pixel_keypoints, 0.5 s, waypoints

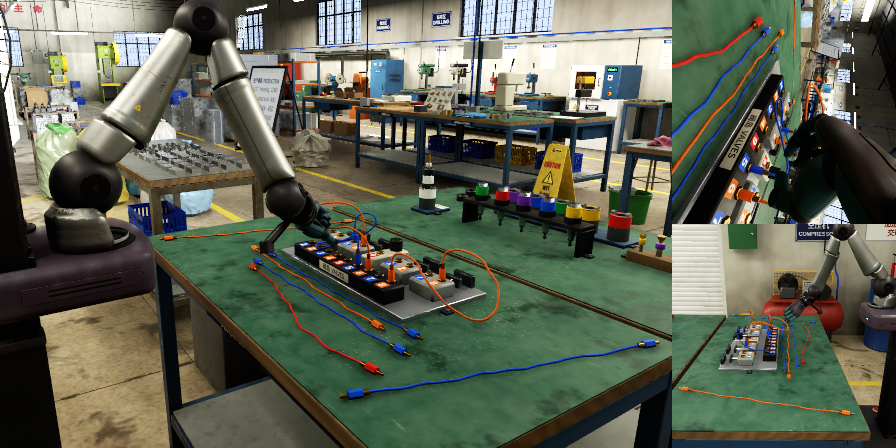R -10 40 1265, 70 51 50, -44 -25 86, 9, tips 17 30 106, 18 65 108, 6 43 74, -10 40 66, -21 39 60. Base. Camera 510, 0 -96 -27

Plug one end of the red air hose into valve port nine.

R445458558468527528470520535t500500500i500499500m500500500r500500501l500500500 B500500500
